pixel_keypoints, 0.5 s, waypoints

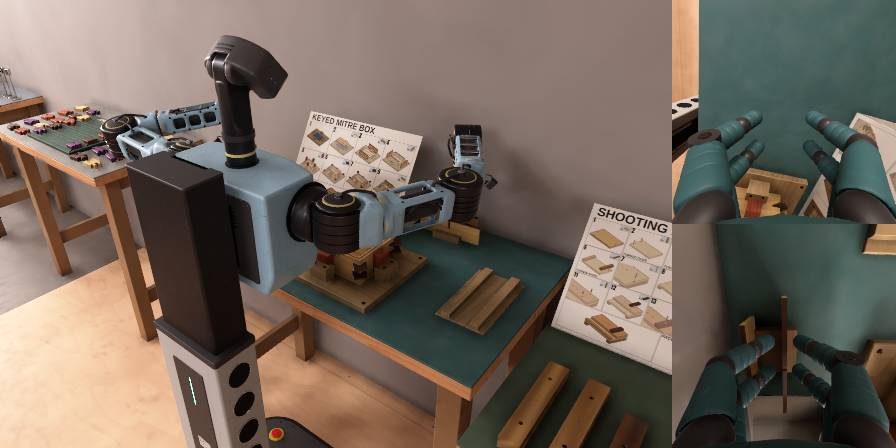R 338 -25 1451, 4 87 48, -61 40 -68, 18, tips 19 -17 131, 19 17 131, -19 17 131, -19 -17 131. L -265 -121 1561, 4 87 49, 42 -46 78, 44, tips 19 30 131, 19 -30 131, -19 -30 131, -19 30 131. Base. Camera 781, -4 -87 -49

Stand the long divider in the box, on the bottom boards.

R624445515623501512618508516i500500500m500500500r500500500 L404379500416430502402444498t500500500i500500500m500501500 B500500500
